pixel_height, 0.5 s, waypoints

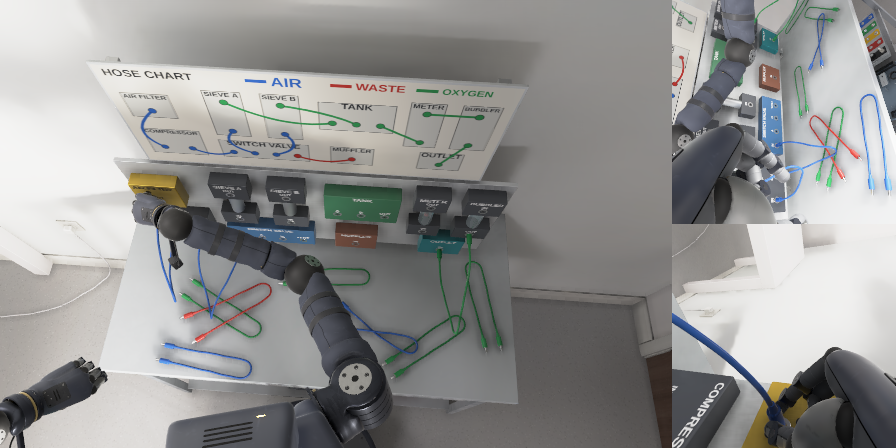R -461 1144 578, 0 74 68, -100 -1 1, 0, tips 18 38 124, 18 60 127, 7 45 63, -10 43 56, -22 42 51. L -521 1072 138, -17 91 39, -92 0 -39, 19, tips 15 -23 124, 15 -71 125, 6 -43 74, -10 -40 66, -22 -39 60. Base. Camera 1442, 0 91 42, 100 1 0

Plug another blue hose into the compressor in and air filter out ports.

R160203296500501500500t501529486i505466483m500500500r500500500l500500500 L088377370500500500499t500500500i500500500m500500500r500500500l500500500
